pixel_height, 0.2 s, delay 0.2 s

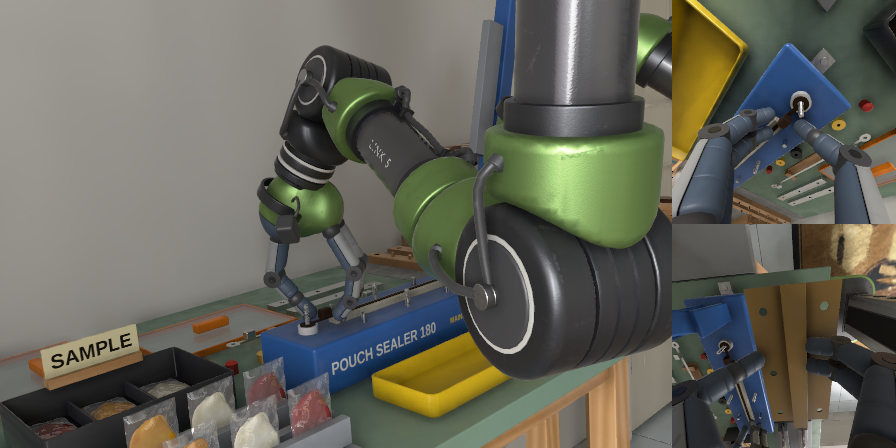R 228 157 825, 0 100 0, 66 0 -75, 38, tips 0 -28 130, 12 28 130, -12 28 130. L -31 214 741, 13 98 12, -97 10 24, 21, tips 0 19 145, 12 -18 146, -12 -19 146. Base. Camera 292, -1 17 99, 100 9 0

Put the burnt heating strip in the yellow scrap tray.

R536220135500500500485t500510496i500493498m500493498 L324304078500500500489t500494500i500507500m500507500 B500500500
